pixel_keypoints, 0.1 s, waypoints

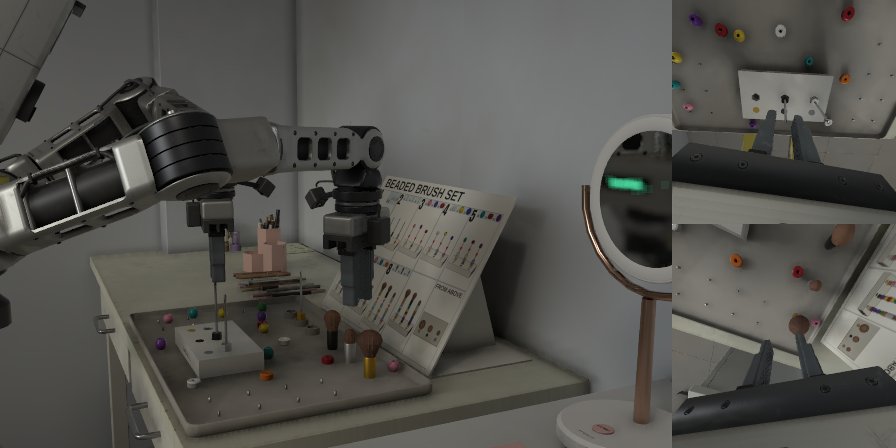R 31 100 1024, 1 99 16, 52 -14 84, 31. L -188 77 1138, 1 99 15, 24 15 -96, 22. Base. Camera 1147, 0 -99 -16

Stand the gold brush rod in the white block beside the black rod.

R520479500 L407431545411541545408534544 B500500500
